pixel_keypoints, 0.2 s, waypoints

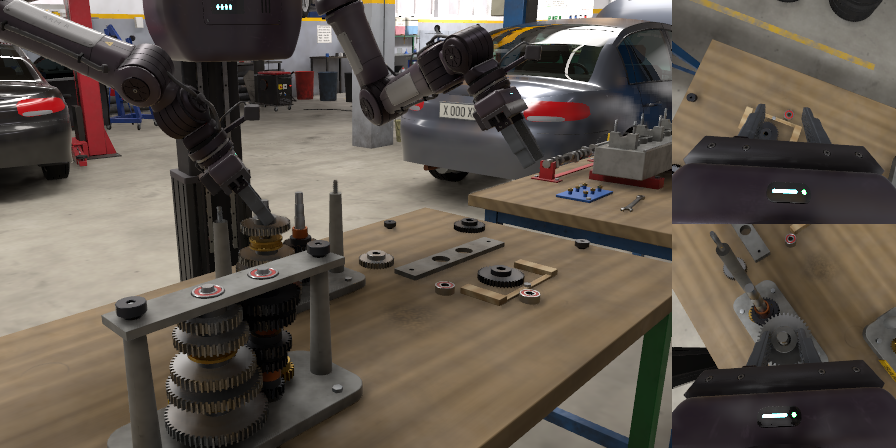R -119 -18 1027, 56 74 36, 24 27 -93, 37. L 325 -113 1035, 50 87 -3, -50 25 -83, 53. Base. Camera 439, -1 -96 -29

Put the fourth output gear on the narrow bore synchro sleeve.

R382409503426491487428496520 L656306500 B499500500
